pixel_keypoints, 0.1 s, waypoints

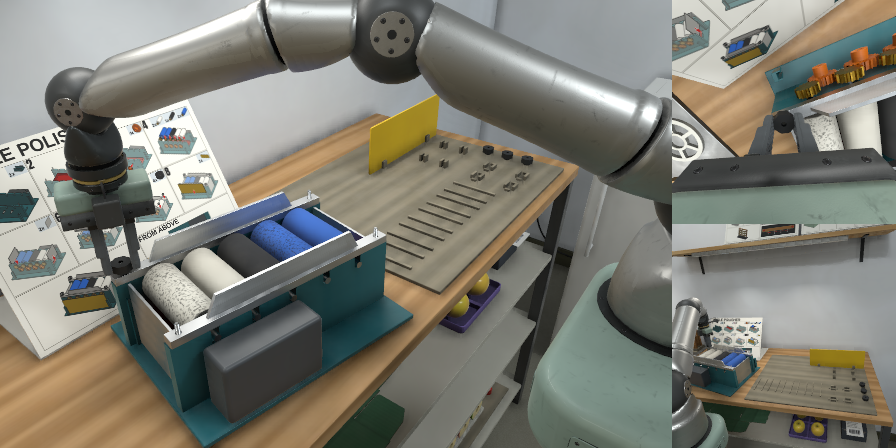R -292 50 764, 0 86 52, 91 -21 35, 25. Base. Camera 1408, 0 -86 -52

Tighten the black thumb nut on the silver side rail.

R266436499279551515291556485 B500501500
